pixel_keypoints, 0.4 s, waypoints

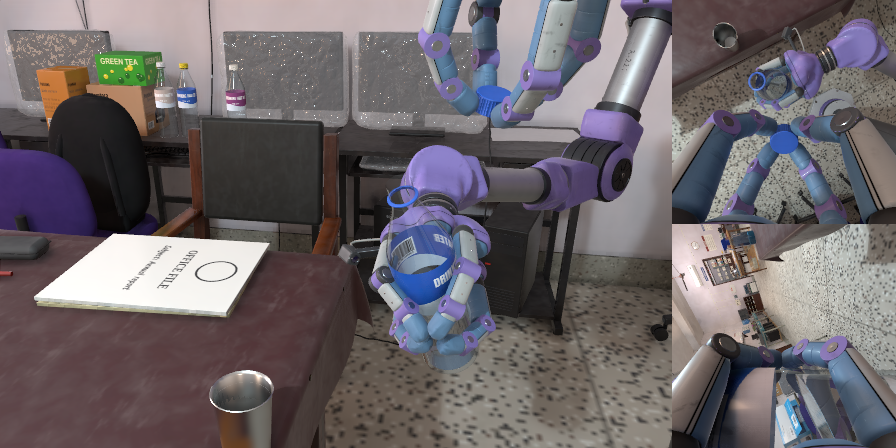R 99 119 598, -14 66 -74, 87 43 22, 11, tips 0 -13 169, 11 -4 169, 0 17 169, -15 -3 169. L 139 -111 504, -7 78 62, -12 -62 77, 27, tips 0 25 177, 24 0 177, -1 -22 178, -23 -1 177. Camera 1307, -1 -92 -39

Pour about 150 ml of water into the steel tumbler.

R581564515575691530593696522t500513491i491494494m505496498r507492496 L696113501651298490663322514t500494497i488498494m502511494r509499496
